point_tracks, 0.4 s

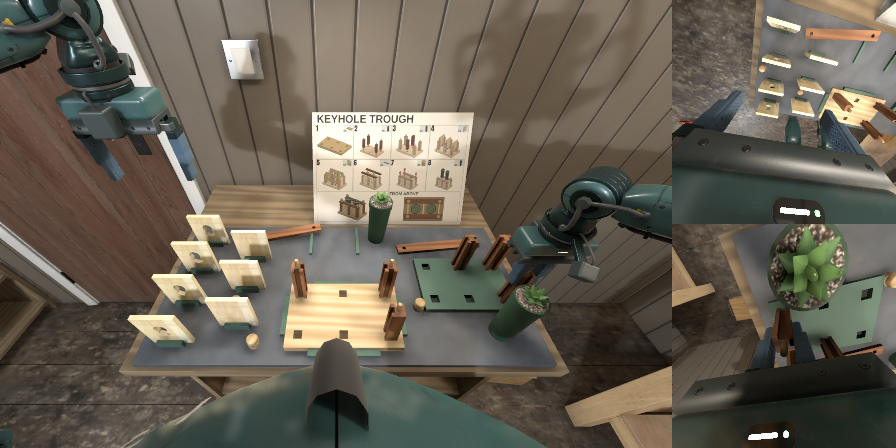R 365 104 527, 0 71 70, -100 0 0, 24. L -294 -84 432, 0 71 70, 100 0 0, 110. Base. Head 0 45. Camera 556, 0 -71 -71
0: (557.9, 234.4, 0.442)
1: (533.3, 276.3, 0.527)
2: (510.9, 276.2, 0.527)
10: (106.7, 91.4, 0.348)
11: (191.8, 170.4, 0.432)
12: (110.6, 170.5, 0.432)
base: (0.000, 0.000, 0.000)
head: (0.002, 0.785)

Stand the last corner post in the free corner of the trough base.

0: (574.0, 202.2, 0.389)
1: (535.9, 253.3, 0.476)
2: (526.3, 255.4, 0.472)
10: (106.6, 91.3, 0.348)
11: (191.7, 170.4, 0.432)
12: (110.5, 170.5, 0.432)
